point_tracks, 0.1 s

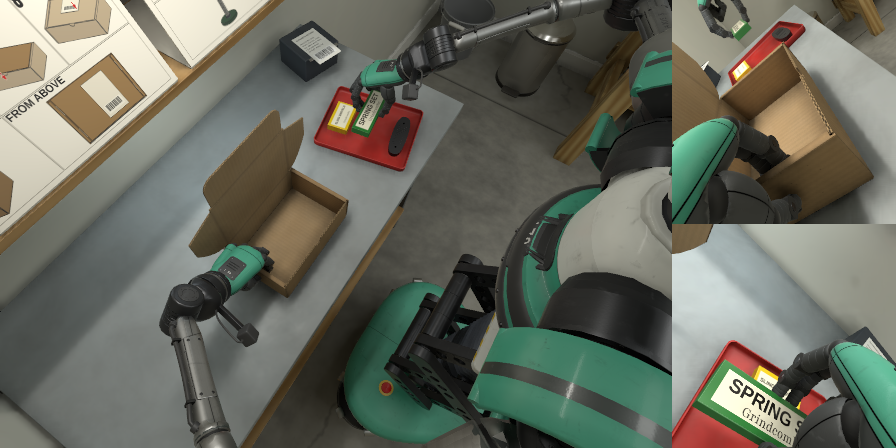R 80 -267 909, -6 43 90, -92 -38 13, 37, tips 15 20 124, 24 72 125, 6 72 126, -10 43 56, -22 41 51. L -156 103 794, 4 27 96, -51 83 -21, 5, tips 15 -40 124, 24 -60 125, 6 -60 124, -10 -43 56, -22 -42 50. Base. Camera 814, 5 -43 -90
0: (377.6, 66.3, 0.801)
1: (381.2, 111.6, 0.905)
2: (358.3, 103.1, 0.912)
3: (0.015, 0.020, 0.124)
4: (0.024, 0.072, 0.125)
5: (0.006, 0.072, 0.126)
6: (-0.010, 0.043, 0.056)
7: (-0.022, 0.041, 0.051)
10: (241.9, 263.7, 0.679)
11: (254.5, 279.1, 0.792)
12: (261.3, 268.6, 0.797)
13: (0.015, -0.040, 0.124)
14: (0.024, -0.060, 0.125)
15: (0.006, -0.060, 0.124)
16: (-0.010, -0.043, 0.056)
17: (-0.022, -0.042, 0.050)
base: (0.000, 0.000, 0.000)

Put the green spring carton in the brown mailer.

0: (366.6, 82.7, 0.773)
1: (368.6, 126.7, 0.877)
2: (351.6, 119.0, 0.884)
3: (0.016, 0.035, 0.121)
4: (0.023, 0.064, 0.124)
5: (0.006, 0.064, 0.123)
6: (-0.010, 0.044, 0.055)
10: (241.3, 263.8, 0.679)
11: (254.8, 278.1, 0.792)
12: (260.2, 269.6, 0.796)
13: (0.017, -0.055, 0.118)
14: (0.023, -0.051, 0.122)
15: (0.006, -0.053, 0.121)
